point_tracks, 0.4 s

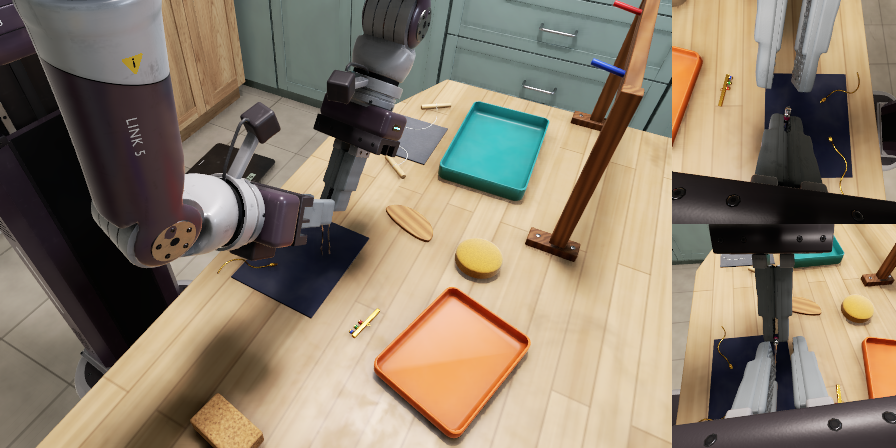R -26 -17 564, 53 -5 85, 83 24 -51, 19. L -2 -31 610, -31 91 26, -77 -40 49, 4. Camera 531, 0 -69 -72
0: (240.9, 210.6, 0.462)
1: (299.4, 204.5, 0.574)
2: (326.5, 211.9, 0.554)
10: (365.4, 104.6, 0.579)
11: (326.4, 194.6, 0.616)
12: (341.3, 201.9, 0.604)

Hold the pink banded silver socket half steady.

0: (242.0, 208.6, 0.470)
1: (300.6, 203.1, 0.581)
2: (325.2, 209.8, 0.562)
10: (363.5, 103.7, 0.581)
11: (327.6, 195.1, 0.615)
12: (340.2, 200.8, 0.605)
